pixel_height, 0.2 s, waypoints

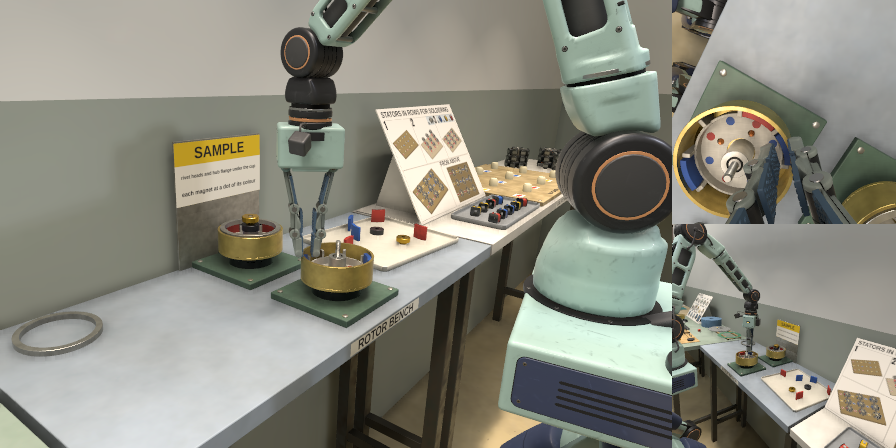R -34 263 752, 0 100 0, -99 0 -15, 13. Base. Camera 358, 1 29 96, 100 -4 0

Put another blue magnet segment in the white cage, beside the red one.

R307235104500499500500 B500500500
